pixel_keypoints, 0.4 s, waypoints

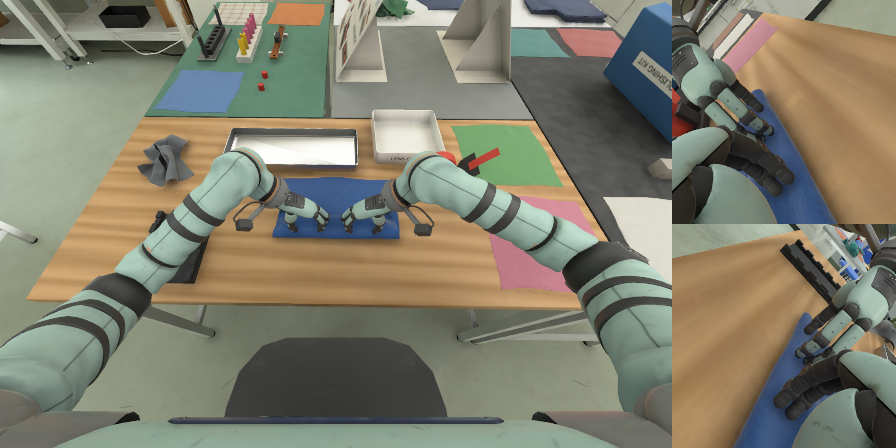R 61 12 578, -1 52 86, -99 -10 4, 44, tips 13 11 104, 18 67 105, 3 68 105. L -66 9 580, 2 52 86, -100 4 0, 43, tips 14 -11 105, 18 -67 105, 4 -68 105. Base. Head 0 52. Camera 1349, 0 -51 -86

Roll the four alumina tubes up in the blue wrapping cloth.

R532450520540500517510496517t500500500i500500500m500500500 L464449522456497519486495518t498502500i500500500m500500500 B500500500
